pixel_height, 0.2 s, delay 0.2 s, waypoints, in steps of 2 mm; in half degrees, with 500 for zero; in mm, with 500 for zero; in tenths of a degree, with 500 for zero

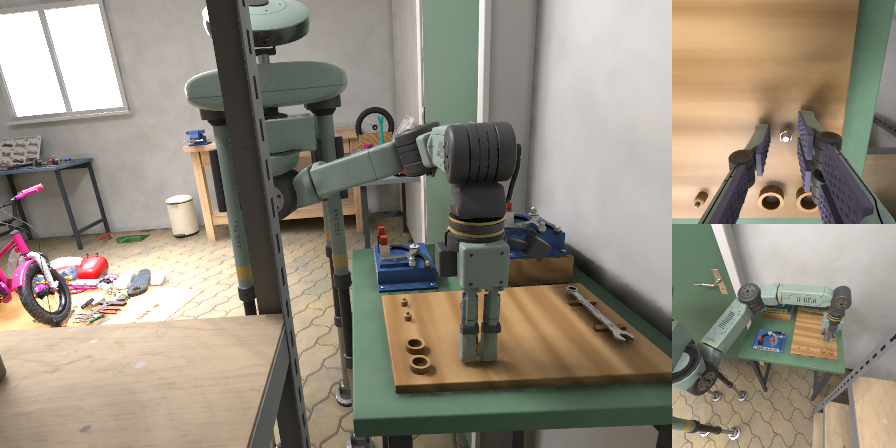R 154 323 456, 0 100 -1, -4 -1 -100, 25. Base. Camera 1177, -3 31 95, 100 9 0

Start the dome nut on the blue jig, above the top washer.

R473338427500498500475 B500500500
